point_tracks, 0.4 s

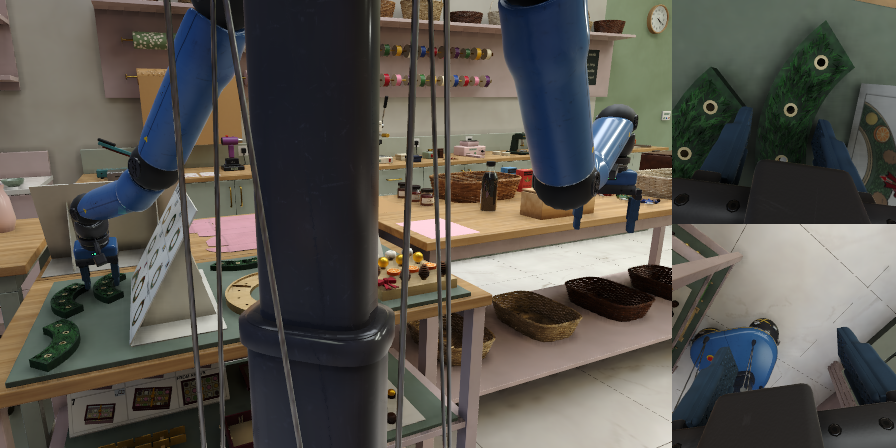R 594 2 1033, 1 97 24, 94 7 -33, 94. L -614 150 1221, -12 84 53, 93 -9 36, 57. Base. Camera 466, -1 -97 -24
0: (608.9, 170.0, 1.004)
1: (573.6, 222.1, 1.051)
2: (631.5, 225.6, 1.014)
10: (94.3, 242.9, 1.157)
11: (117.5, 278.1, 1.235)
12: (85.0, 282.1, 1.208)
base: (0.000, 0.000, 0.000)

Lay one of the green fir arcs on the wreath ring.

0: (608.6, 169.9, 1.005)
1: (573.3, 222.0, 1.052)
2: (631.3, 225.5, 1.015)
10: (94.7, 243.1, 1.158)
11: (113.9, 278.9, 1.232)
12: (89.3, 281.9, 1.211)
base: (0.000, 0.000, -0.001)
